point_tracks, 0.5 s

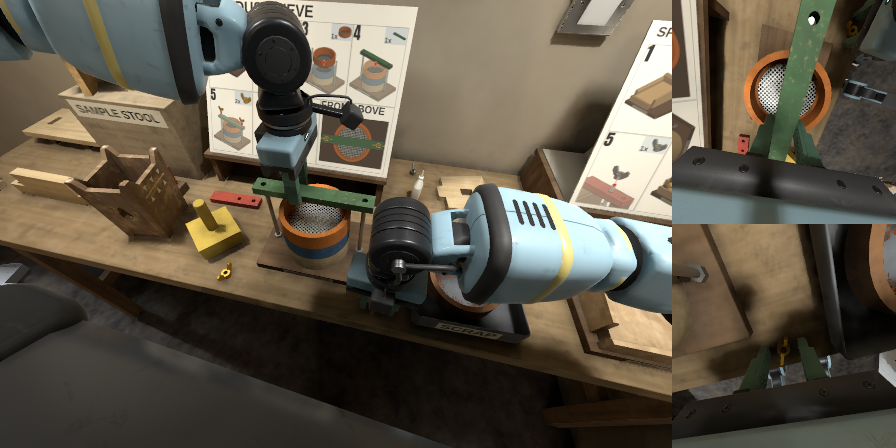R 75 145 469, 0 63 78, 96 22 -17, 38. L -64 -57 441, 0 63 78, -22 76 -61, 27. Base. Camera 1252, 0 -63 -78
0: (387.2, 271.5, 0.375)
1: (360.8, 299.3, 0.474)
2: (392.8, 308.1, 0.464)
10: (287.1, 123.8, 0.348)
11: (292.9, 199.1, 0.427)
12: (301.6, 180.1, 0.456)
base: (0.000, 0.000, 0.000)

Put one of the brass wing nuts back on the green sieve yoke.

0: (387.3, 271.5, 0.375)
1: (371.2, 302.2, 0.470)
2: (382.3, 305.2, 0.467)
10: (283.4, 131.9, 0.354)
11: (295.1, 198.2, 0.443)
12: (298.7, 190.0, 0.455)
